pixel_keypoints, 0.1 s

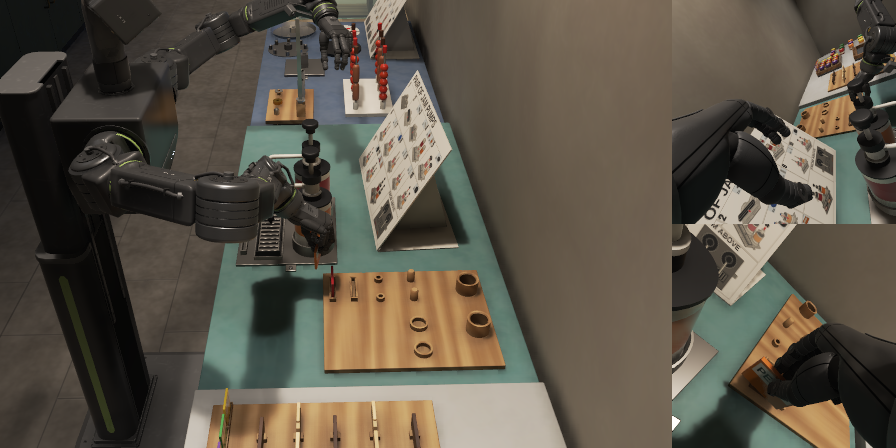R -38 47 1394, 2 82 57, 100 -3 0, 0, tips 14 33 105, 20 47 105, 6 44 105, -9 36 47, -18 35 43. L -8 -379 1592, 1 98 22, -51 -19 84, 54, tips 13 -6 105, 20 -73 105, 6 -73 105, -8 -34 55, -18 -33 50. Base. Camera 957, -1 -81 -58

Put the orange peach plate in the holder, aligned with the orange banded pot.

R479461500t499518492i498490496m499491495r500500500l500500500 L496184500488264501505262498t500500500i500500500m500500500r500500500l500500500 B493503500
